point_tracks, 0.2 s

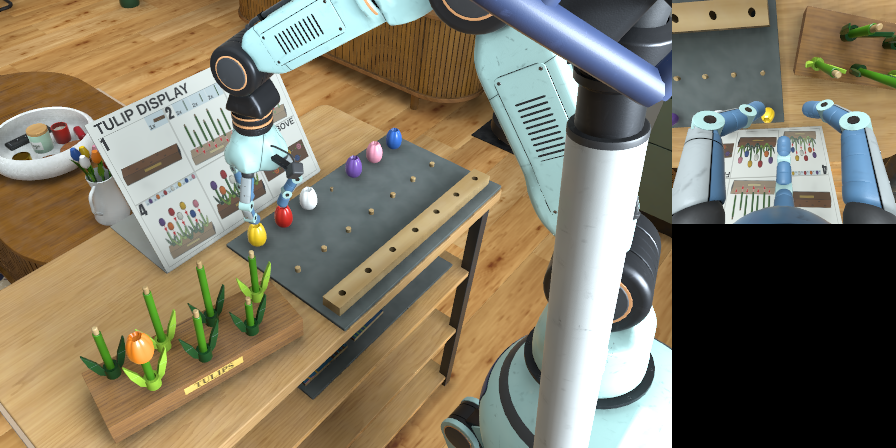R -121 -34 977, 0 74 68, -97 17 -19, 49, tips 0 -33 146, 28 16 147, -29 16 147. Base. Camera 833, 0 -73 -68
0: (254.1, 141.1, 0.896)
1: (281.6, 198.5, 0.983)
2: (239.6, 205.5, 0.970)
3: (0.000, -0.033, 0.146)
4: (0.028, 0.016, 0.147)
5: (-0.029, 0.016, 0.147)
base: (0.000, 0.000, 0.000)

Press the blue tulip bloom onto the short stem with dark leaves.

0: (273.8, 131.0, 0.935)
1: (299.4, 186.8, 1.022)
2: (259.0, 193.1, 1.011)
5: (-0.028, 0.017, 0.147)
